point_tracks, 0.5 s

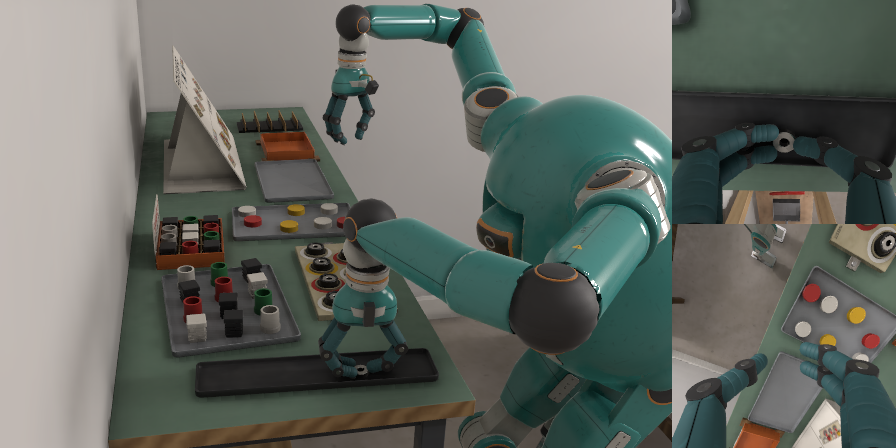R 29 -192 1639, -3 92 39, -78 22 -58, 35, tips 0 -27 146, 12 25 146, -12 25 146. L 35 218 1116, -5 92 38, 99 0 12, 14, tips 0 18 129, 12 -13 131, -12 -14 130. Base. Camera 651, 2 -92 -40
0: (350.4, 77.9, 1.592)
1: (358.2, 131.5, 1.655)
2: (338.5, 135.4, 1.623)
3: (0.000, -0.027, 0.146)
4: (0.012, 0.025, 0.146)
5: (-0.012, 0.025, 0.146)
10: (364.4, 299.2, 1.070)
11: (370.6, 371.4, 1.118)
12: (347.5, 371.9, 1.114)
13: (0.000, 0.018, 0.129)
14: (0.012, -0.013, 0.131)
15: (-0.012, -0.014, 0.130)
base: (0.000, 0.000, 0.000)

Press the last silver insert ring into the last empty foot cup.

0: (350.3, 78.0, 1.592)
1: (358.1, 131.6, 1.654)
2: (338.4, 135.6, 1.623)
4: (0.012, 0.024, 0.146)
5: (-0.012, 0.024, 0.146)
10: (366.2, 263.3, 1.076)
11: (367.6, 336.8, 1.123)
12: (354.1, 337.0, 1.121)
13: (0.000, 0.008, 0.124)
14: (0.012, -0.006, 0.127)
15: (-0.012, -0.006, 0.126)
